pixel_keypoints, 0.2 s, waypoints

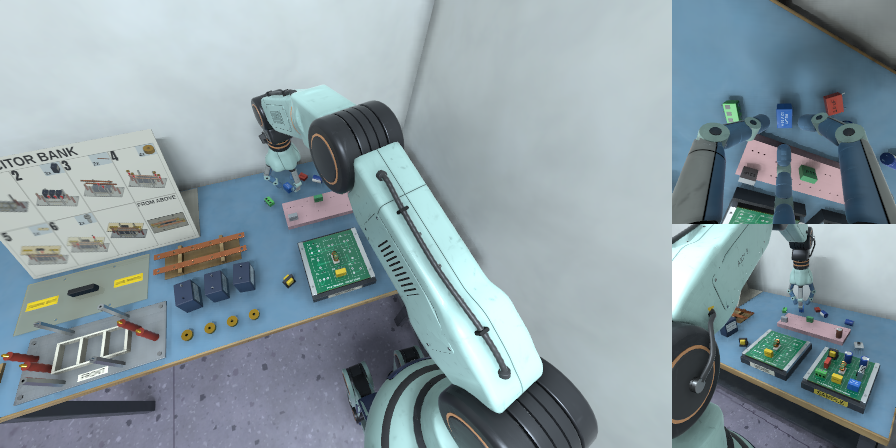R -146 -127 843, 0 54 84, 98 -18 11, 38, tips 0 -27 146, 23 14 147, -24 14 146. Base. Camera 1489, 0 -54 -84

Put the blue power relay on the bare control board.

R445394502444439502460436501t500501500i499500500m500500500
